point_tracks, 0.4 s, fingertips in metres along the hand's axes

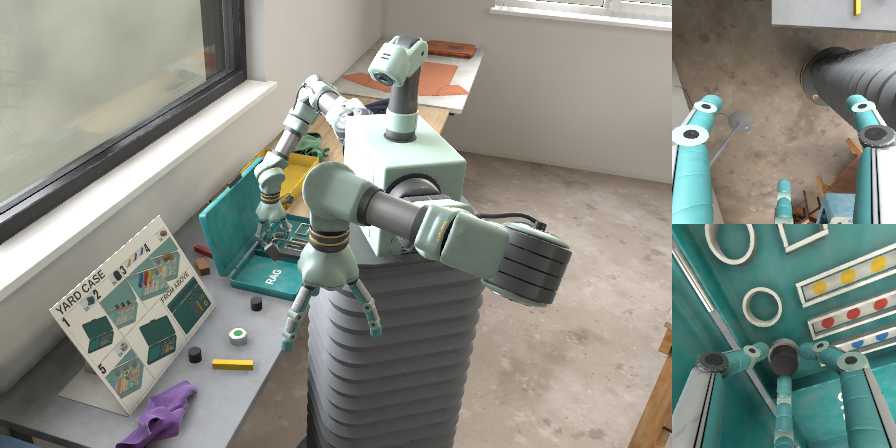R -207 53 1921, -3 85 52, 37 49 -79, 40, tips 0 -28 147, 24 14 146, -24 14 146. L -16 155 966, -4 86 52, -26 -51 82, 142, tips 0 82 147, 71 -41 147, -71 -41 147. Base. Camera 1079, 4 -86 -52
0: (269.7, 207.1, 1.859)
1: (268.0, 234.7, 1.945)
2: (273.3, 244.3, 1.897)
3 thumb: (0.000, -0.028, 0.147)
4 index: (0.024, 0.014, 0.146)
5 middle: (-0.024, 0.014, 0.146)
10: (327.4, 257.5, 0.904)
11: (313.6, 288.8, 1.033)
12: (338.3, 353.1, 0.900)
13 thumb: (0.000, 0.082, 0.147)
14 index: (0.071, -0.041, 0.147)
15 middle: (-0.071, -0.041, 0.147)
base: (0.000, 0.000, 0.000)

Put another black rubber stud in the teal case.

0: (269.0, 200.5, 1.842)
1: (267.3, 228.5, 1.929)
2: (272.7, 238.3, 1.880)
3 thumb: (0.000, -0.029, 0.147)
4 index: (0.025, 0.014, 0.146)
5 middle: (-0.025, 0.014, 0.147)
10: (327.4, 257.6, 0.904)
11: (313.6, 288.8, 1.033)
12: (338.3, 353.1, 0.900)
